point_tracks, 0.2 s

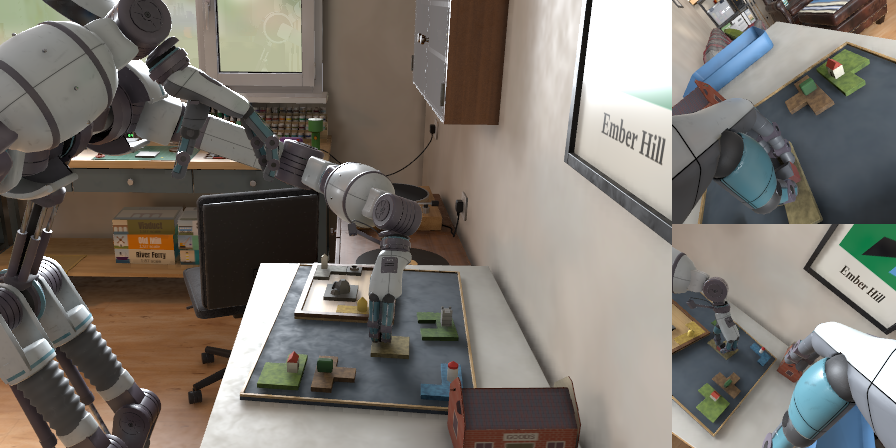R -181 -90 1093, -1 95 32, 99 -3 10, 119, tips 21 -14 152, 30 130 154, 6 130 155. L 97 226 1438, 0 95 32, 12 -32 94, 19, tips 22 -38 153, 33 -77 154, 9 -76 154. Camera 716, 1 -95 -32
0: (219.6, 92.4, 1.054)
1: (179.4, 168.1, 1.086)
2: (266.3, 166.5, 1.100)
3: (0.021, -0.014, 0.152)
4: (0.030, 0.130, 0.154)
5: (0.006, 0.130, 0.155)
10: (382.2, 277.3, 1.399)
11: (381.2, 325.0, 1.456)
12: (380.2, 333.5, 1.420)
13: (0.022, -0.038, 0.153)
14: (0.033, -0.077, 0.154)
15: (0.009, -0.076, 0.154)

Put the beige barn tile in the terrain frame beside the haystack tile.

0: (219.7, 92.5, 1.054)
1: (179.6, 168.2, 1.086)
2: (266.5, 166.6, 1.100)
10: (382.1, 277.4, 1.400)
11: (380.9, 327.0, 1.449)
12: (380.4, 331.7, 1.428)
13: (0.024, -0.060, 0.146)
14: (0.032, -0.067, 0.151)
15: (0.008, -0.066, 0.150)
